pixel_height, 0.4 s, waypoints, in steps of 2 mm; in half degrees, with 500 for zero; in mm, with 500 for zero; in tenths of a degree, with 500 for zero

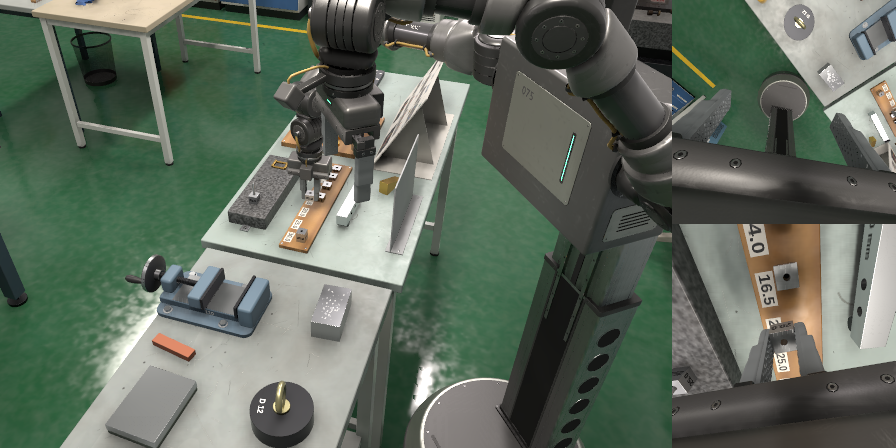R -63 1001 1363, 0 100 0, 97 0 -23, 24. L 16 471 703, 0 100 0, -35 0 94, 110. Base. Camera 1914, 0 63 78, 100 -1 0

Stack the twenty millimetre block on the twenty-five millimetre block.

R256174490501508499477 L344168721 B500500500
